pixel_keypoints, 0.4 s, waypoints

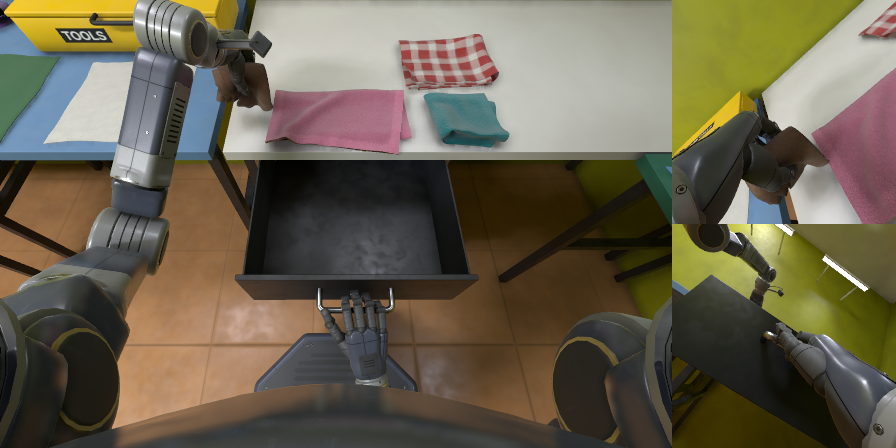R 27 165 627, -16 -65 74, -7 -74 -67, 0, tips 65 95 80, 23 80 105, 5 84 111, -13 78 106, -32 69 91. L -181 -292 625, 2 31 95, -9 95 -30, 24, tips 16 -27 124, 21 -65 125, 4 -65 126, -13 -60 122, -27 -61 109. Base. Head 0 62. Camera 1284, 0 -47 -88

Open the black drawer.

R525713501512629500512621500i500500500m500501501r500500501l500494498 L390206499409297501413276498t500498500i500501499m500500500r500501500l500500500 E500500
